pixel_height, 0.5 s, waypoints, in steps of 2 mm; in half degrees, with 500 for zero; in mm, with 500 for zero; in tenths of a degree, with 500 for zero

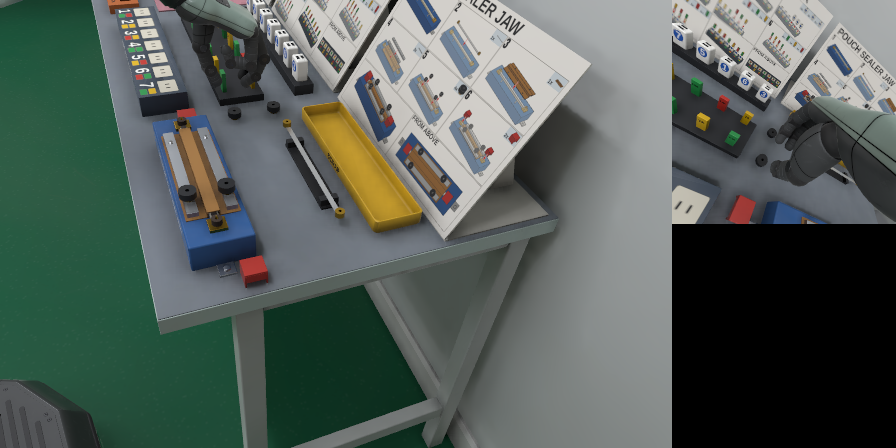R -150 471 872, 0 100 1, 95 0 32, 29, tips 19 32 149, 31 80 150, 8 80 150, -13 48 79. Base. Camera 1361, 5 68 73, 100 -7 0

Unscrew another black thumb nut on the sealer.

R228086452499566500499t500500500i500499500m500499500r500500500 B500500500
